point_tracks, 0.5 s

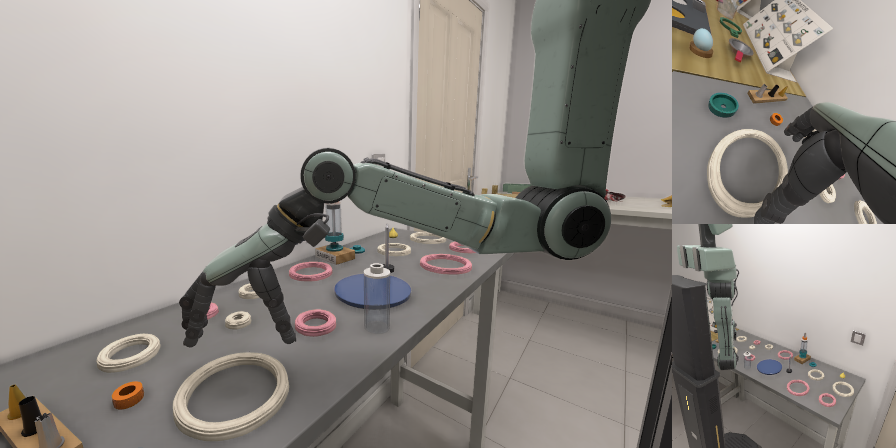R -138 159 455, -2 97 23, -100 -1 -3, 115, tips 19 -13 148, 27 125 149, 5 126 150, -16 126 145. Camera 329, -3 -98 -22
0: (235.6, 253.6, 0.428)
1: (286.5, 332.3, 0.458)
2: (192.6, 332.1, 0.453)
3: (0.019, -0.013, 0.148)
4: (0.027, 0.125, 0.149)
5: (0.005, 0.126, 0.150)
6: (-0.016, 0.126, 0.145)

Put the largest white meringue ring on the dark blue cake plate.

0: (224.9, 279.7, 0.408)
1: (278.5, 360.0, 0.438)
2: (178.8, 361.7, 0.429)
